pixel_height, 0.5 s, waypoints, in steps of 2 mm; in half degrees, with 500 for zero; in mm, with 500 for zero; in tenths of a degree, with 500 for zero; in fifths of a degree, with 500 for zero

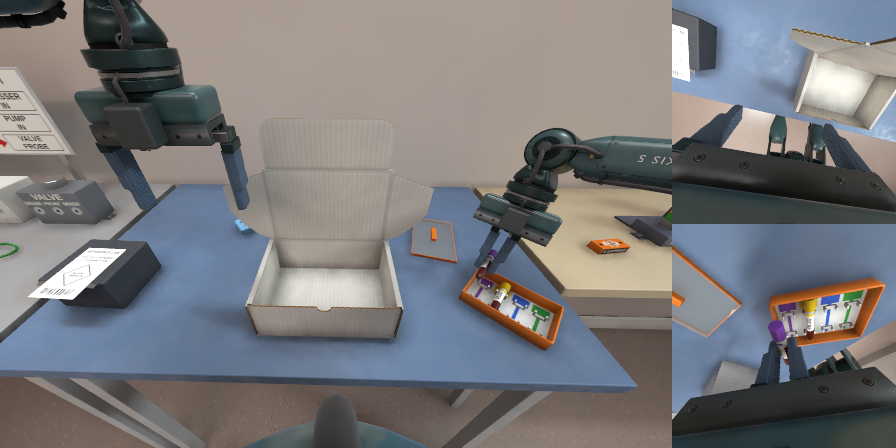R 281 333 315, -27 93 -24, 74 4 -68, 12. L -178 157 261, 0 100 0, 100 0 0, 110. Base. Head 0 37. Camera 1251, 0 60 80, 100 0 0

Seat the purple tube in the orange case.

R488274450492505501497 L192197547 B500500500
